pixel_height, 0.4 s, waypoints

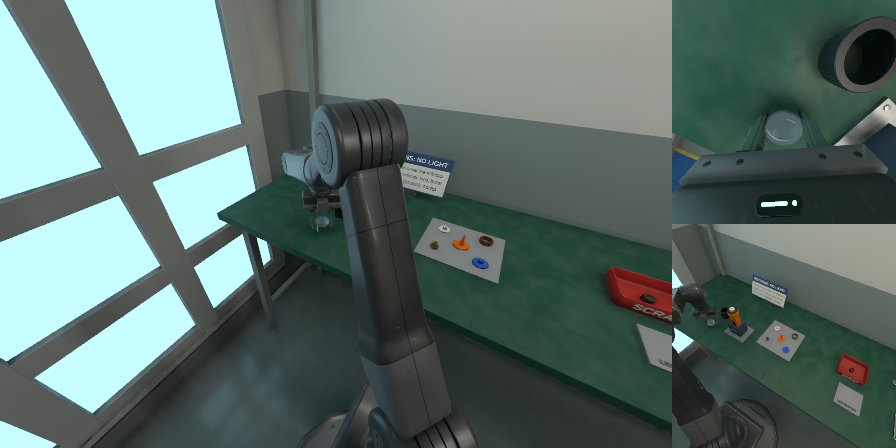R -43 496 655, 0 100 0, 99 0 15, 47. Base. Camera 512, 0 60 80, 100 0 0

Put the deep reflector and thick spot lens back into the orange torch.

R322218037500503500490 B500500500
